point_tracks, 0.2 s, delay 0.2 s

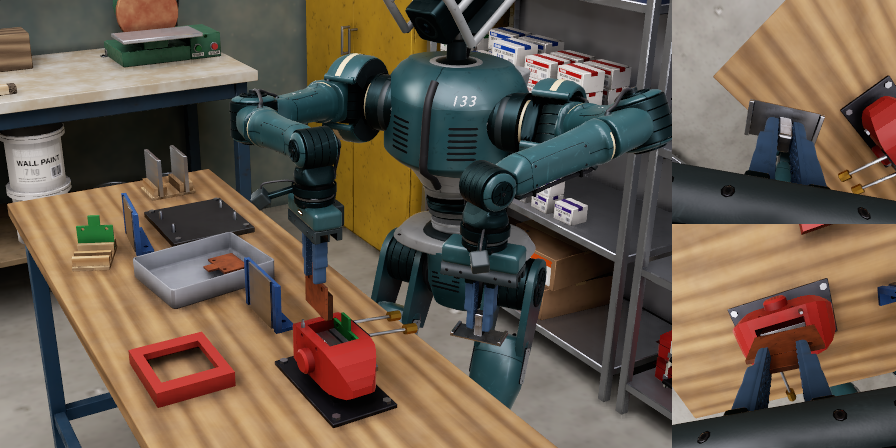R -34 76 1486, 0 92 39, -41 -35 84, 25. L 210 140 1349, 1 92 39, -90 -16 41, 13. Base. Camera 865, 0 -92 -39
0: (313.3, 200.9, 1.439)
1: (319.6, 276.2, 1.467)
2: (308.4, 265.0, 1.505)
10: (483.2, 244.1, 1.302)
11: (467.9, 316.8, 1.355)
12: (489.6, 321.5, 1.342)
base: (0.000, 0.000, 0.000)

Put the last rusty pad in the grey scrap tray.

0: (286.1, 178.4, 1.500)
1: (281.4, 247.9, 1.538)
2: (283.5, 242.8, 1.557)
10: (483.0, 243.6, 1.302)
11: (471.9, 317.3, 1.353)
12: (485.1, 320.1, 1.345)
